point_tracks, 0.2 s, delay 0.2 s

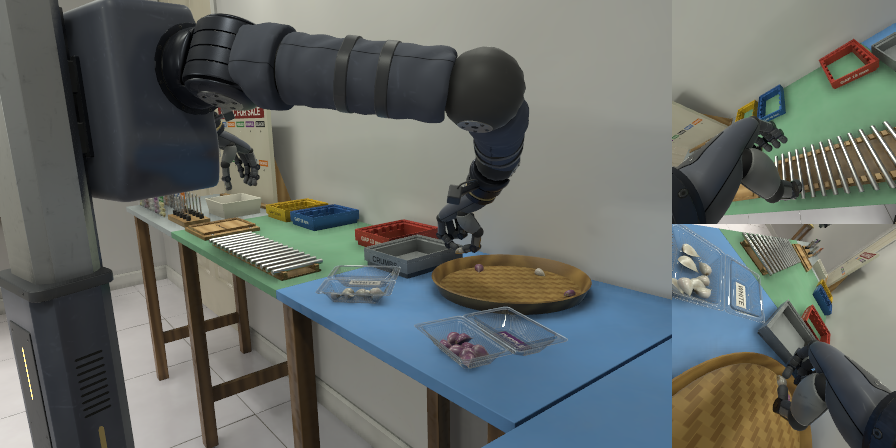R 250 56 1033, 25 90 36, -61 -14 78, 3, tips 17 33 107, 18 58 108, 7 44 67, -10 41 60, -21 40 54. L -235 -103 1292, 5 98 21, -65 20 -73, 60, tips 15 -10 124, 21 -84 125, 4 -84 125, -12 -85 122, -27 -87 109. Camera 352, -5 -97 -22
0: (450.7, 195.7, 0.991)
1: (465.8, 252.4, 1.024)
2: (456.5, 250.3, 1.042)
3: (0.017, 0.033, 0.107)
4: (0.018, 0.058, 0.108)
5: (0.007, 0.044, 0.067)
6: (-0.010, 0.041, 0.060)
7: (-0.021, 0.040, 0.054)
10: (235.4, 132.6, 1.266)
11: (227.1, 183.9, 1.263)
12: (252.4, 179.4, 1.321)
13: (0.015, -0.010, 0.124)
14: (0.021, -0.084, 0.125)
15: (0.004, -0.084, 0.125)
16: (-0.012, -0.085, 0.122)
17: (-0.027, -0.087, 0.109)

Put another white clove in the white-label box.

0: (407.4, 198.2, 0.979)
1: (419.3, 257.5, 1.009)
2: (411.2, 255.7, 1.024)
3: (0.017, 0.035, 0.106)
4: (0.018, 0.056, 0.107)
6: (-0.010, 0.041, 0.059)
13: (0.015, -0.009, 0.124)
14: (0.021, -0.085, 0.125)
